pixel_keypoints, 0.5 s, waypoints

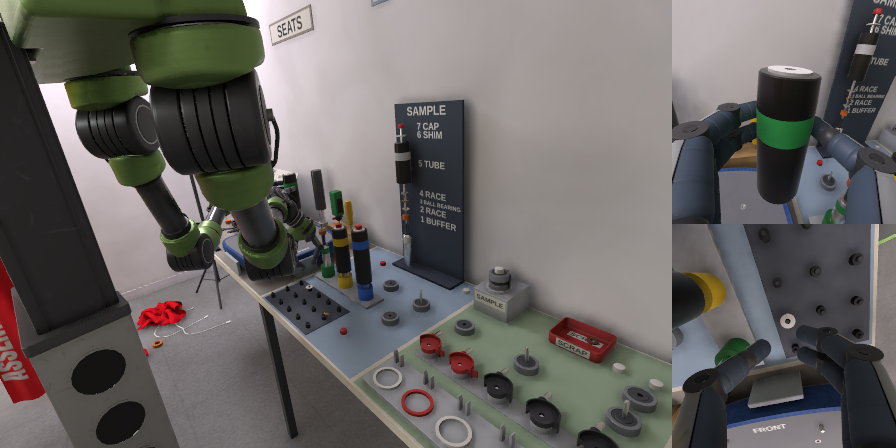R -94 126 1188, 12 93 34, -90 25 -36, 24, tips 0 -21 145, 12 20 147, -12 20 146. L -164 -133 1304, 92 -23 31, 36 28 -89, 41, tips 0 30 145, 12 -28 146, -12 -29 146. Base. Camera 624, -12 -93 -34

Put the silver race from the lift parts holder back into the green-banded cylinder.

R465521513477568513464573513t500500500i500499500m500500500 L421454500455445505452441495t500462484i500533487m500532488 B500500500
